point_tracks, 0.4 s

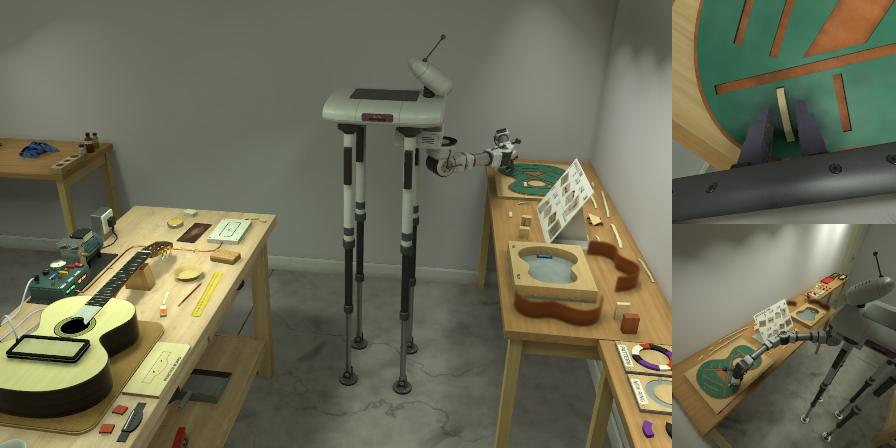R 955 -308 3472, 34 72 60, 57 35 -74, 24. Base. Camera 1256, -1 -90 -43
0: (504.9, 149.7, 3.399)
1: (505.8, 165.9, 3.488)
2: (512.1, 168.1, 3.455)
base: (0.000, 0.000, 0.000)

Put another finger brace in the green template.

0: (506.3, 147.1, 3.340)
1: (508.0, 163.7, 3.426)
2: (513.9, 166.1, 3.392)
